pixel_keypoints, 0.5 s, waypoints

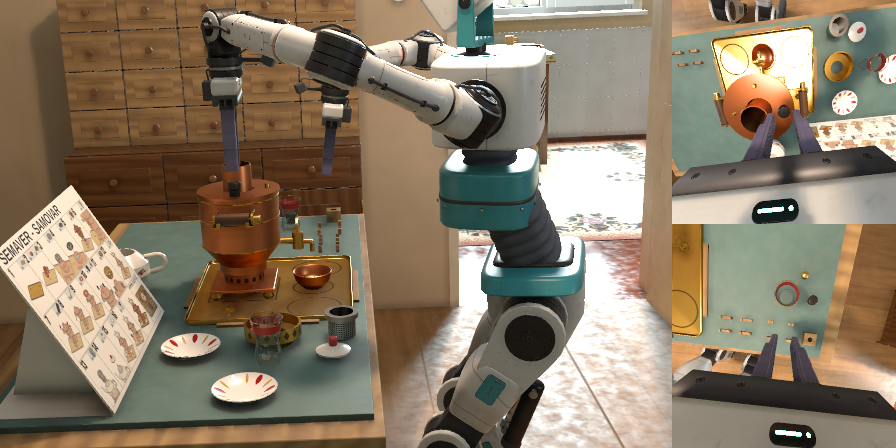R -22 -133 2286, -10 96 28, 1 -28 96, 24. L -198 -118 1794, 4 96 28, 3 28 -96, 34. Base. Camera 675, -4 -96 -28

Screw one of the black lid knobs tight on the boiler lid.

R495345500 L392327503405422506388417499 B500500500
